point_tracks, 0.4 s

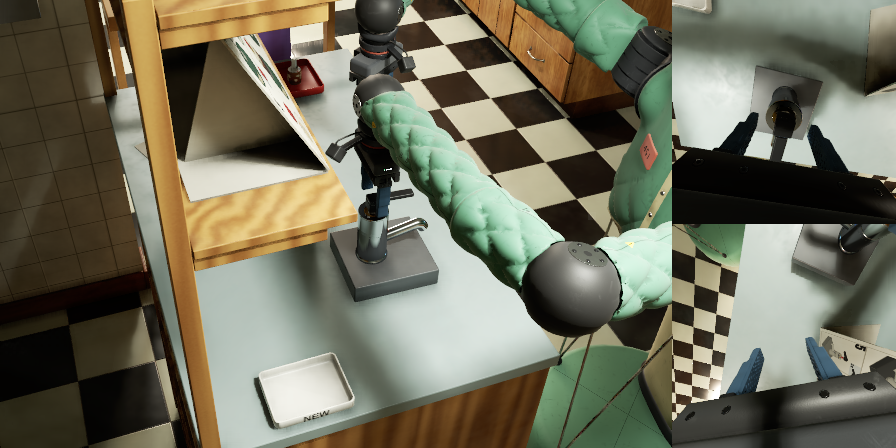R 77 -239 1666, -1 73 68, -63 53 -57, 59. L 70 -50 1523, -1 74 68, -30 -65 70, 69. Base. Camera 1185, 1 -73 -68
0: (376.0, 50.3, 1.584)
1: (385.3, 94.2, 1.689)
2: (361.5, 111.9, 1.643)
10: (376.3, 142.5, 1.442)
11: (365.4, 180.4, 1.554)
12: (381.8, 211.1, 1.492)
base: (0.000, 0.000, 0.000)

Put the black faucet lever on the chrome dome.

0: (376.3, 49.9, 1.585)
1: (385.5, 93.9, 1.689)
2: (361.7, 111.5, 1.644)
10: (395.1, 123.2, 1.383)
11: (382.3, 164.0, 1.496)
12: (400.1, 195.3, 1.433)
base: (0.000, 0.000, 0.001)
